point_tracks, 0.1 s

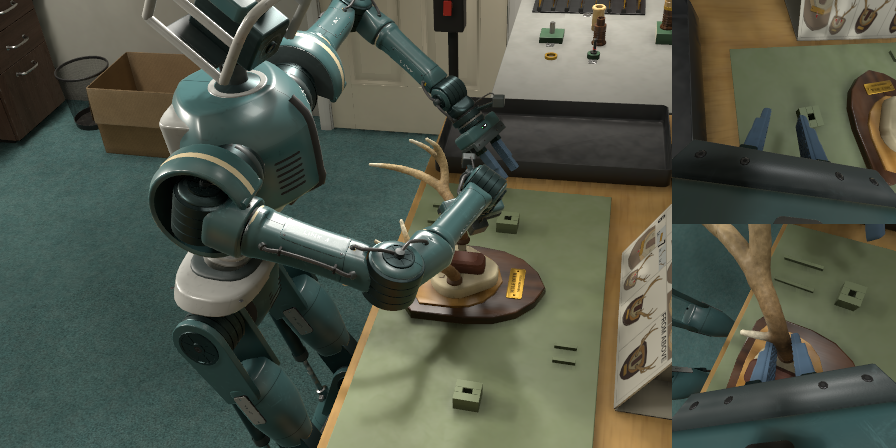R 246 5 1628, -7 34 94, 95 -28 17, 21. L 372 -118 1786, 61 79 5, -63 52 -58, 36. Base. Camera 1118, -10 -80 -60
0: (472.7, 203.7, 1.515)
1: (449.5, 228.2, 1.625)
2: (468.6, 222.4, 1.632)
10: (472.6, 124.9, 1.780)
11: (499.1, 175.0, 1.770)
12: (512.2, 162.7, 1.802)
base: (0.000, 0.000, 0.000)

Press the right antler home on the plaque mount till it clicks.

0: (473.7, 206.5, 1.518)
1: (454.9, 229.0, 1.629)
2: (464.1, 226.2, 1.632)
10: (472.5, 124.9, 1.780)
11: (499.1, 175.0, 1.770)
12: (512.1, 162.7, 1.802)
